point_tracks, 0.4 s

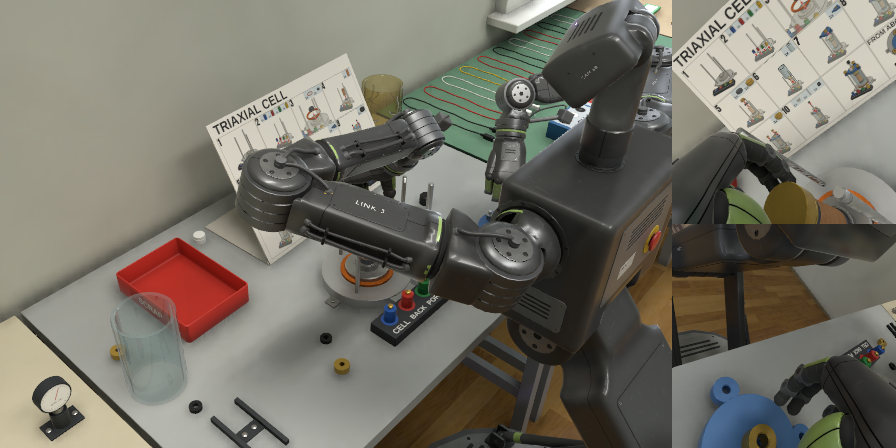R 356 -38 1493, 2 79 62, -21 61 -77, 51, tips 15 14 124, 24 80 125, 6 80 125, -10 40 66, -22 39 60. L 62 -30 1326, 1 80 60, 77 37 -51, 40, tips 15 -18 124, 24 -73 125, 6 -73 125, -10 -43 56, -22 -42 51. Base. Camera 965, 1 -79 -62
0: (516.0, 155.2, 1.419)
1: (508.8, 194.7, 1.520)
2: (508.0, 215.0, 1.466)
3: (0.015, 0.014, 0.124)
4: (0.024, 0.080, 0.125)
5: (0.006, 0.080, 0.125)
6: (-0.010, 0.040, 0.066)
7: (-0.022, 0.039, 0.060)
10: (370.2, 149.7, 1.255)
11: (382.4, 212.4, 1.311)
12: (356.1, 200.6, 1.342)
13: (0.015, -0.018, 0.124)
14: (0.024, -0.073, 0.125)
15: (0.006, -0.073, 0.125)
16: (-0.010, -0.043, 0.056)
17: (-0.022, -0.042, 0.051)
base: (0.000, 0.000, 0.000)

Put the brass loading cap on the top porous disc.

0: (516.1, 155.3, 1.419)
1: (508.9, 194.7, 1.520)
2: (508.0, 215.1, 1.465)
10: (369.7, 153.4, 1.258)
11: (378.7, 214.4, 1.318)
12: (358.9, 205.4, 1.342)
13: (0.016, -0.040, 0.119)
14: (0.023, -0.062, 0.123)
15: (0.006, -0.063, 0.122)
16: (-0.010, -0.042, 0.056)
